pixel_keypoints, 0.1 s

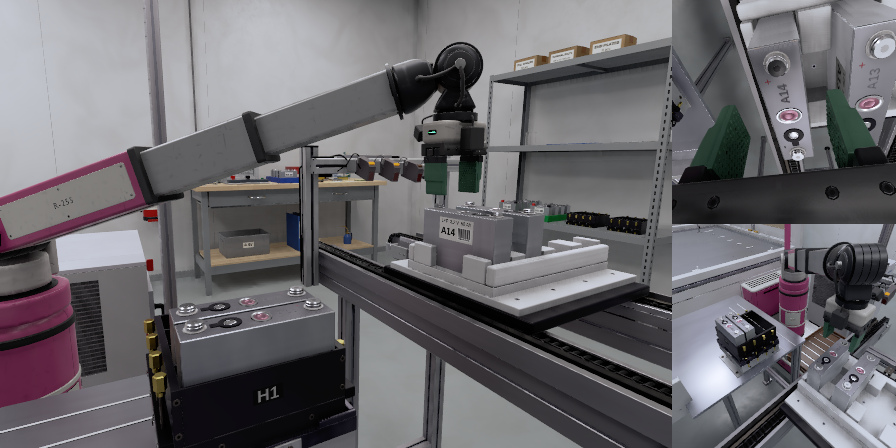R 194 -63 660, 2 99 16, 87 -9 49, 64. Camera 1071, 0 -99 -16

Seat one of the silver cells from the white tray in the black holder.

R619332502597445502632442504
